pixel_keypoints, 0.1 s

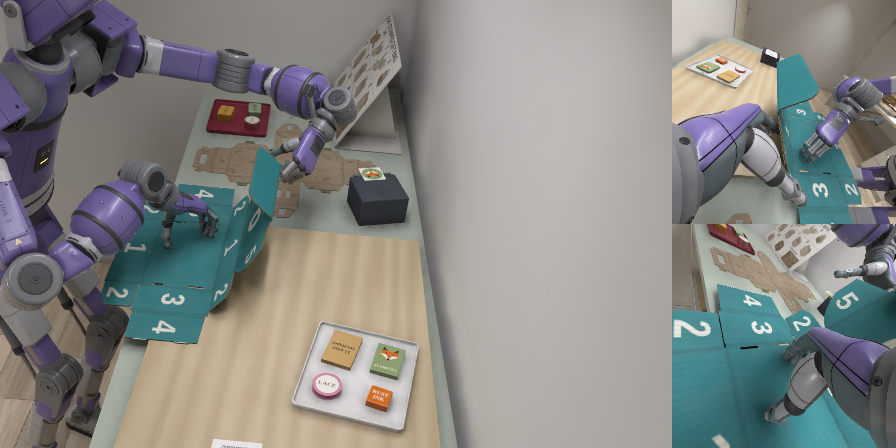R -330 26 1631, -10 81 57, 73 -34 60, 79, tips 15 -1 124, 21 94 126, 4 92 125, -12 95 122. L -149 -118 1649, -86 43 27, -14 -71 69, 65, tips 15 8 124, 15 -101 125, 6 -43 75, -10 -40 67. Base. Camera 1038, 10 -81 -58

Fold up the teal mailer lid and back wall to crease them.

R352455507330535502370513507t499501500i500500500m500518500r500500500 L472385497429408503428439502t501499500i501502500r500500500 B500500500
